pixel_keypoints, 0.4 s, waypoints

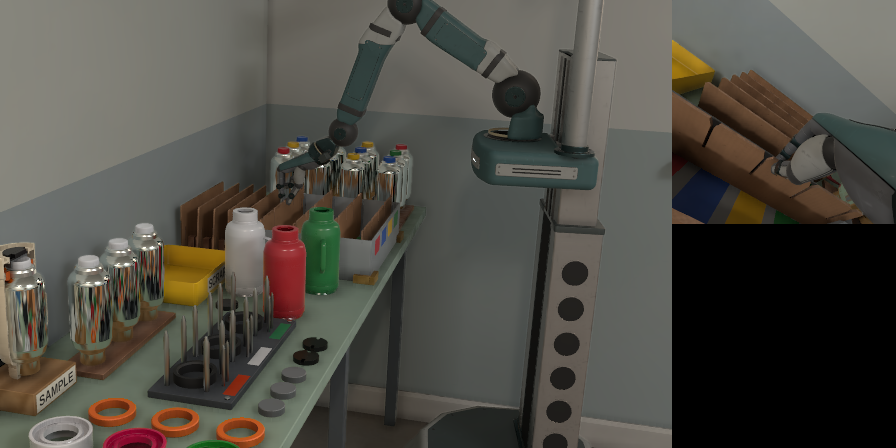R -130 -64 2307, -19 96 23, -93 -25 29, 0, tips 15 42 124, 16 54 125, 7 45 62. Base. Camera 689, 4 -96 -27

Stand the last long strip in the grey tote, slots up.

R458399501454466500446463501t501500500i500499500m500500500 B500500500
